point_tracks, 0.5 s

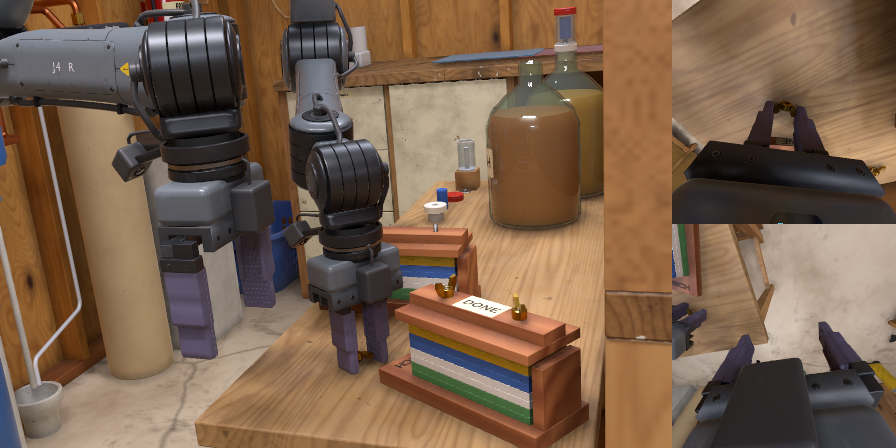R -89 78 642, 10 96 27, -36 29 -89, 94. L 30 148 862, 10 96 27, 82 -23 52, 30. Base. Camera 1111, -10 -96 -27
0: (209.0, 176.6, 0.609)
1: (260.2, 290.4, 0.692)
2: (193.9, 344.3, 0.592)
10: (351.7, 253.4, 0.830)
11: (379.3, 346.6, 0.876)
12: (343.5, 360.9, 0.849)
base: (0.000, 0.000, 0.000)

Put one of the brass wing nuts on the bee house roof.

0: (209.5, 176.9, 0.610)
1: (260.6, 290.7, 0.693)
2: (194.4, 344.5, 0.592)
10: (356.6, 182.3, 0.831)
11: (373.8, 282.8, 0.868)
12: (359.1, 287.5, 0.859)
